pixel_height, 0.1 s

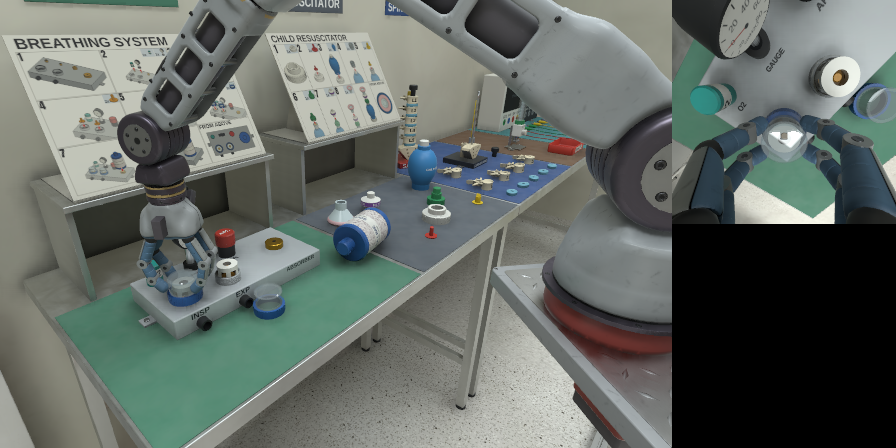R -267 391 618, 1 100 0, 100 -1 -4, 35, tips 19 -25 147, 18 26 147, -18 27 147, -18 -26 146. Base. Camera 472, 0 42 91, 100 0 0

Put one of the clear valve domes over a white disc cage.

R182279080500499500501t500499500i500500500m500500500r500499500 B500500500
